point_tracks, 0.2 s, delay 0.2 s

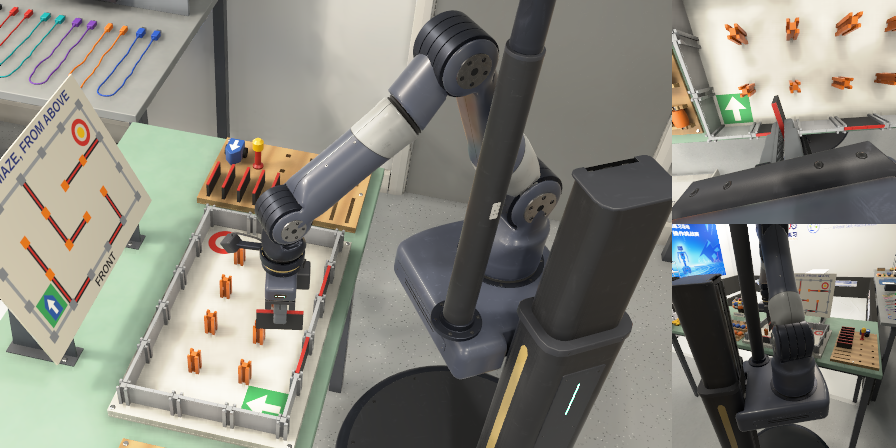R -92 148 1376, -7 72 69, -1 -69 72, 5. Base. Camera 1168, 7 -73 -68
0: (281.0, 262.4, 1.293)
1: (279.0, 318.4, 1.366)
2: (279.6, 306.7, 1.385)
base: (0.000, 0.000, 0.000)

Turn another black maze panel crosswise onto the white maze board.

0: (271.9, 297.8, 1.257)
1: (268.7, 352.4, 1.331)
2: (271.9, 342.7, 1.346)
